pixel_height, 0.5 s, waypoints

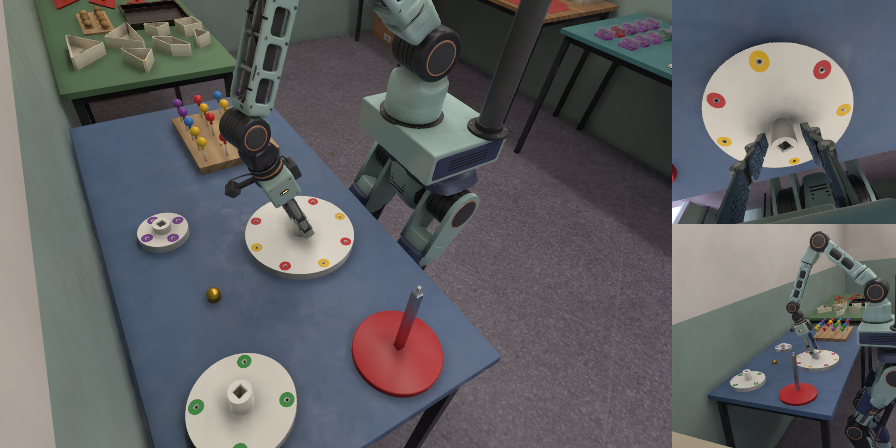R -37 646 660, 32 93 19, -51 0 86, 58. Base. Camera 701, 5 70 71, 100 -7 0

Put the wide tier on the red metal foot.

R298221052499500500470 B500500500
